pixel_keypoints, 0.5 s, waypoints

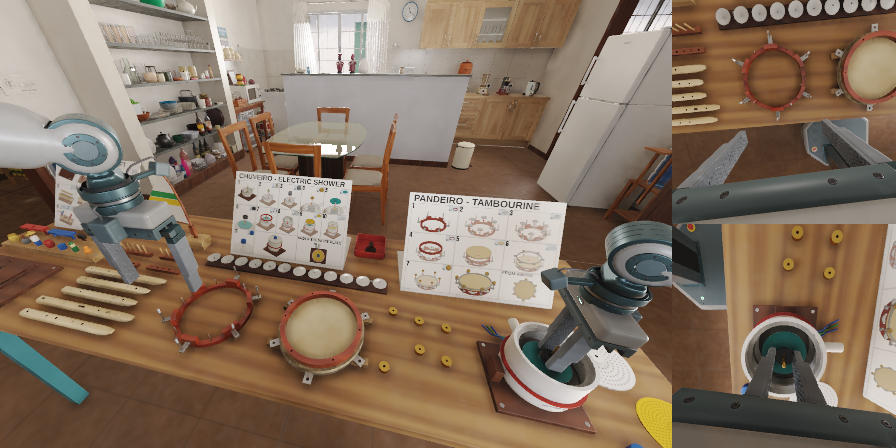R 420 254 470, 0 83 55, 31 -52 79, 29. L -337 108 469, 0 84 55, 99 8 -13, 128. Base. Camera 585, 0 -83 -55

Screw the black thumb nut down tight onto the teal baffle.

R748635500720718487708671512 L298505500361588500293575500 B500500500
